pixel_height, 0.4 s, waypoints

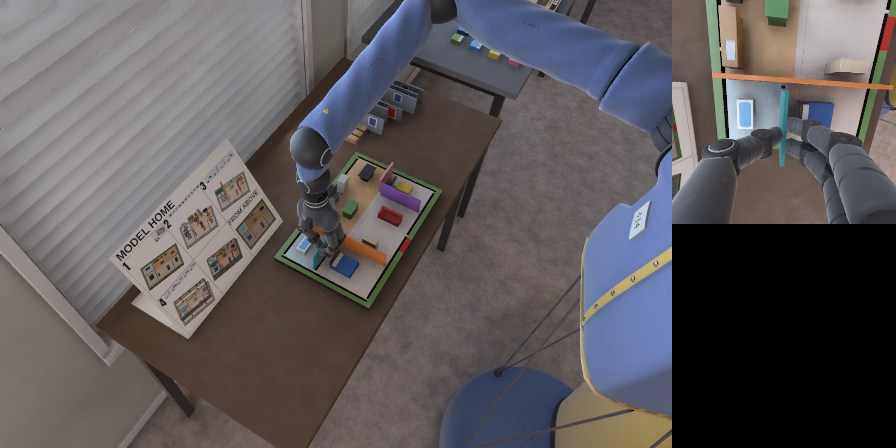R -28 1189 757, 6 100 -4, 85 -7 -51, 0, tips 0 -12 176, 15 10 177, -15 10 177. Base. Camera 1285, 1 82 57, 100 -1 0

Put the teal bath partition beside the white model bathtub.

R323243090495501501500t500525486i500481490m500480491
